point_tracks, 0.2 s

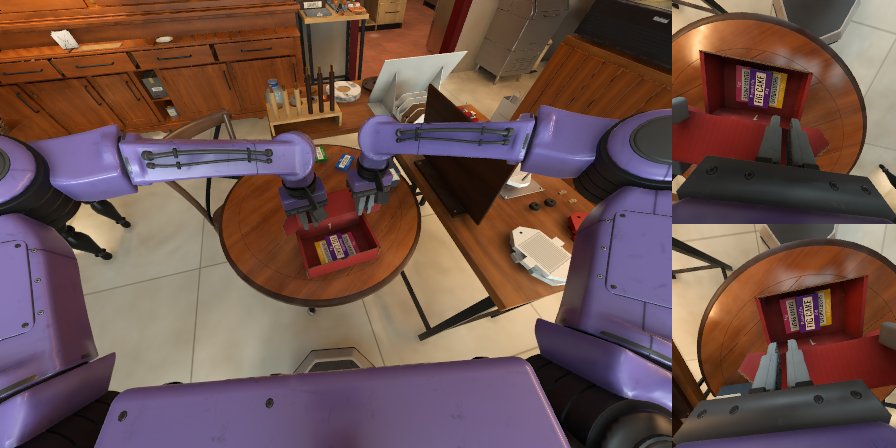R 72 -44 600, -5 59 81, -95 23 -22, 14. L -67 -6 574, 5 56 83, -95 29 -14, 14. Base. Head -4 55. Camera 659, 0 -57 -82
0: (369.7, 172.2, 0.504)
1: (367.6, 205.4, 0.604)
2: (356.1, 208.1, 0.597)
10: (300.7, 188.3, 0.474)
11: (302.4, 222.5, 0.571)
12: (315.1, 218.7, 0.576)
base: (0.000, 0.000, 0.000)
head: (-0.069, 0.959)

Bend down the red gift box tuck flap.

0: (379.2, 158.9, 0.481)
1: (375.5, 195.8, 0.582)
2: (363.5, 198.4, 0.574)
10: (289.9, 179.3, 0.445)
11: (293.6, 216.8, 0.542)
12: (307.1, 212.9, 0.547)
head: (-0.071, 0.958)
